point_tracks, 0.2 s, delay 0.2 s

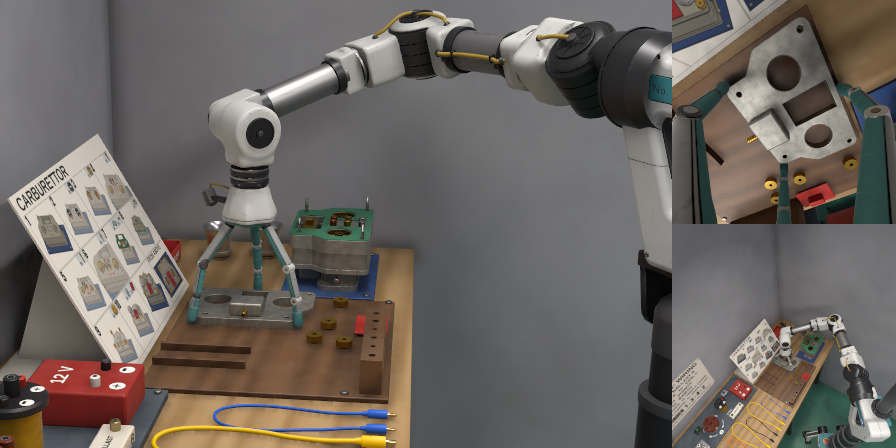R -137 134 1782, -2 96 28, 90 -10 42, 174, tips 0 -95 199, 79 46 200, -81 47 200. Base. Camera 644, 2 -96 -28
0: (248.7, 235.1, 1.748)
1: (190.3, 315.6, 1.741)
2: (304.4, 299.3, 1.823)
3: (0.000, -0.095, 0.199)
4: (0.079, 0.046, 0.200)
5: (-0.081, 0.047, 0.200)
base: (0.000, 0.000, 0.000)

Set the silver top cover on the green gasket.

0: (249.0, 230.3, 1.746)
1: (196.0, 310.1, 1.743)
2: (300.0, 295.3, 1.817)
3: (0.000, -0.081, 0.203)
4: (0.063, 0.037, 0.205)
5: (-0.064, 0.037, 0.205)
